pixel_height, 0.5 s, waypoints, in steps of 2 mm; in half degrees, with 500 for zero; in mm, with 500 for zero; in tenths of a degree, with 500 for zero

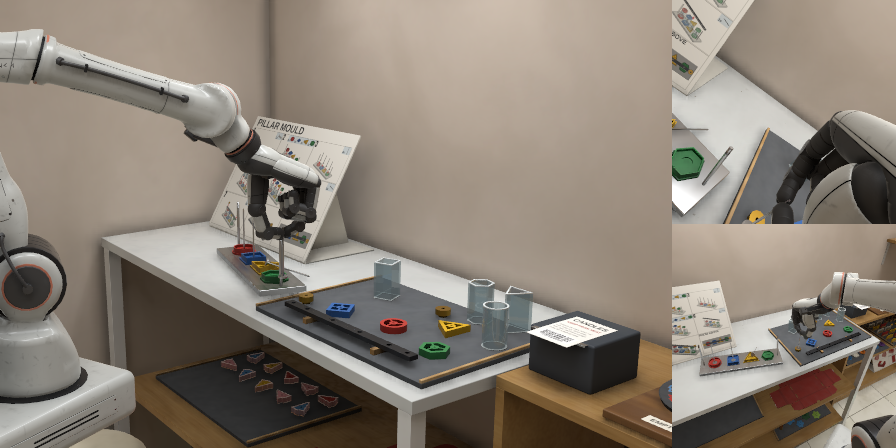R -88 420 1599, 7 100 4, 82 -8 57, 0, tips 25 54 154, 27 74 156, 9 63 91, -14 60 82, -31 58 74. Base. Camera 1350, 0 24 97, 100 0 0

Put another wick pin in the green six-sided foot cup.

R266229464501487499500t501503499i500498499m500500500r500500500l501500500 B500500500
